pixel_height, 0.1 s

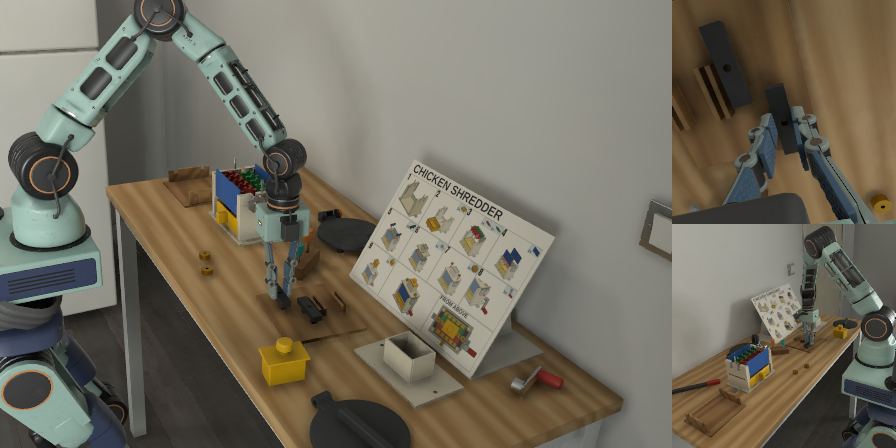R -64 778 1322, 0 100 -1, -91 0 -42, 19. Base. Camera 827, 3 43 90, 100 -7 0

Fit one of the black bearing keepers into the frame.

R279279064500500500481
